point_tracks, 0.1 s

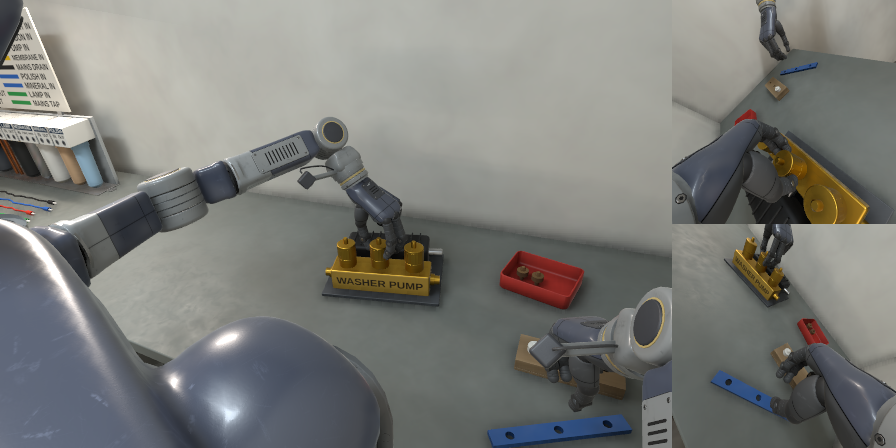R 300 210 562, 11 85 51, 0 -52 86, 28, tips 15 26 125, 24 68 126, 7 69 126, -10 41 66, -22 39 59. L 86 47 862, 11 85 51, -78 -24 57, 31, tips 14 -23 124, 24 -69 125, 6 -69 125, -10 -43 56, -22 -42 51. Base. Camera 594, -11 -85 -51
0: (584.7, 317.1, 0.500)
1: (575.9, 401.8, 0.541)
2: (559.0, 370.9, 0.582)
3: (0.015, 0.026, 0.125)
4: (0.024, 0.068, 0.126)
5: (0.007, 0.069, 0.126)
6: (-0.010, 0.041, 0.066)
7: (-0.022, 0.039, 0.059)
10: (374.1, 193.1, 0.802)
11: (367.5, 243.5, 0.877)
12: (389.1, 250.3, 0.848)
13: (0.014, -0.023, 0.124)
14: (0.024, -0.069, 0.125)
15: (0.006, -0.069, 0.125)
16: (-0.010, -0.043, 0.056)
17: (-0.022, -0.042, 0.051)
base: (0.000, 0.000, 0.000)

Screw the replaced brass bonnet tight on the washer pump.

0: (584.9, 317.2, 0.500)
1: (576.0, 401.9, 0.541)
2: (559.1, 371.0, 0.582)
4: (0.024, 0.068, 0.125)
7: (-0.021, 0.039, 0.059)
10: (374.2, 193.1, 0.800)
11: (370.6, 244.6, 0.872)
12: (385.8, 249.5, 0.851)
13: (0.015, -0.031, 0.122)
14: (0.023, -0.065, 0.125)
15: (0.006, -0.066, 0.124)
16: (-0.011, -0.042, 0.056)
17: (-0.021, -0.041, 0.052)
